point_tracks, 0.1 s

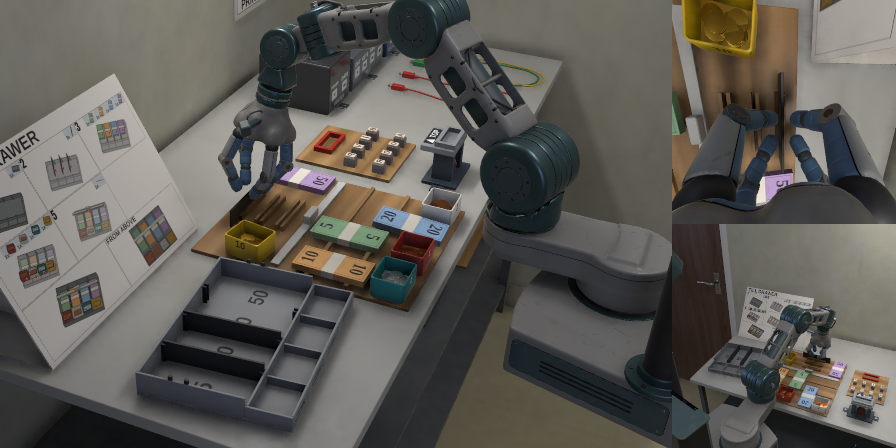R -153 -73 1709, -26 87 43, -40 -50 77, 31, tips 0 -25 157, 25 0 157, 0 25 157, -25 0 157. Camera 909, 4 -85 -53
0: (265.5, 121.5, 1.658)
1: (254.6, 189.1, 1.690)
2: (245.4, 175.9, 1.729)
3: (0.000, -0.025, 0.157)
4: (0.025, 0.000, 0.157)
5: (0.000, 0.025, 0.157)
6: (-0.025, 0.000, 0.157)

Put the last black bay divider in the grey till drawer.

0: (265.8, 129.6, 1.666)
1: (255.0, 196.7, 1.697)
2: (245.7, 183.3, 1.736)
